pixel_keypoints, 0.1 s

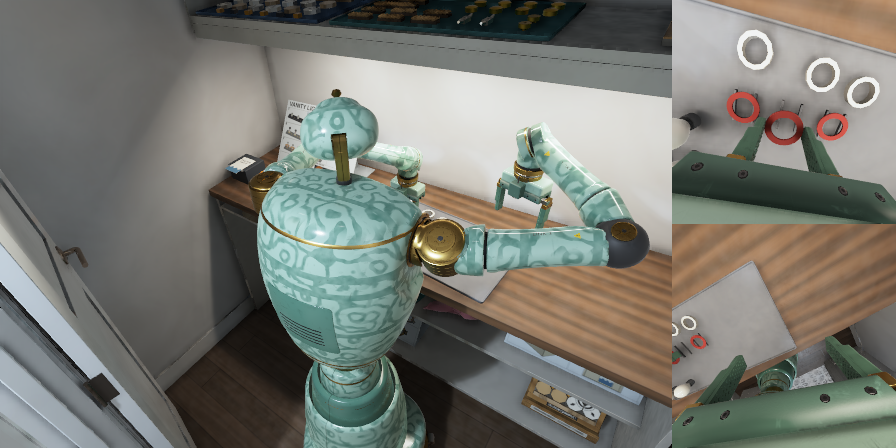R 474 -23 1042, 10 78 61, 56 47 -69, 110. L 249 -46 1405, 10 77 63, 73 37 -57, 51. Base. Camera 1772, -10 -77 -63

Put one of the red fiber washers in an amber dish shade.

R689426500 L562422497569470500554462495 B500500500
